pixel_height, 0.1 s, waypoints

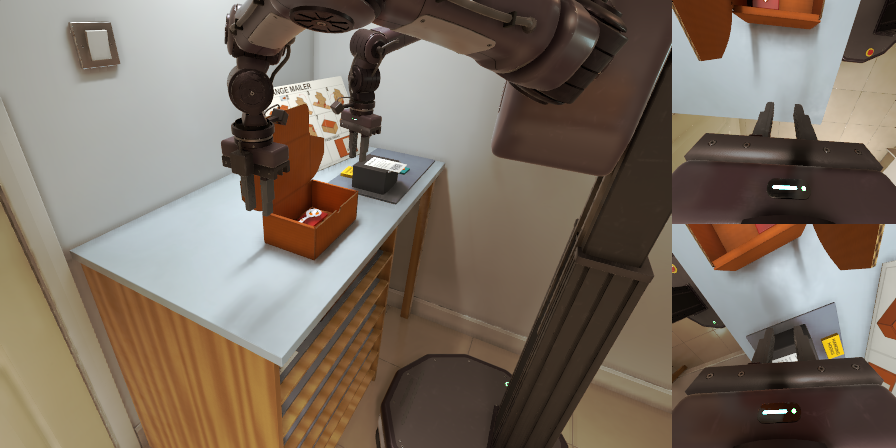R 77 376 1022, -1 100 0, -70 -1 72, 28. L -128 331 615, 1 100 0, 88 0 -47, 28. Base. Camera 513, 2 51 86, 100 -4 0

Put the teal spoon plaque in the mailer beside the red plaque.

R365149136500528499500 L258205182500500500500 B500500500
